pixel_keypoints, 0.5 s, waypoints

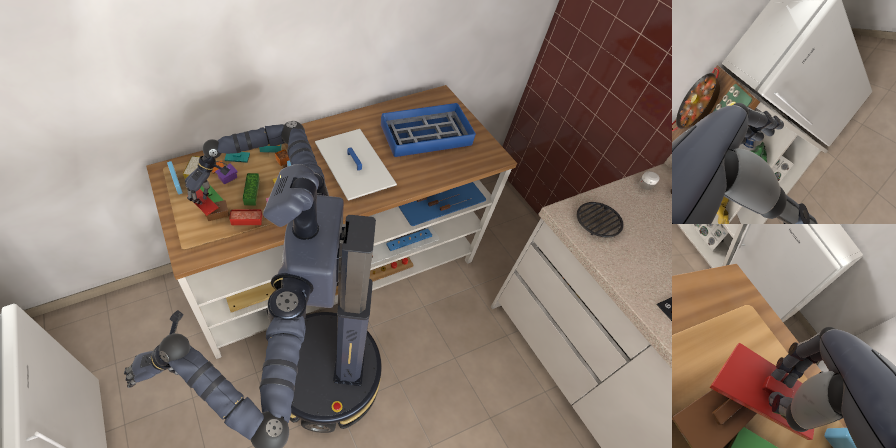R -536 -101 1916, -2 60 80, -73 54 -42, 10, tips 15 36 123, 23 61 125, 6 61 124, -10 41 57, -21 41 52. L -508 417 1349, -1 61 79, 100 -1 3, 96, tips 15 12 123, 21 -106 124, 4 -106 125, -13 -107 122, -28 -104 102. Base. Camera 1572, 1 -61 -79

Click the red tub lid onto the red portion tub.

R396439492401467492400472493t502524490i498488496m500489495r500502498l500501499 L307694500 B500500500
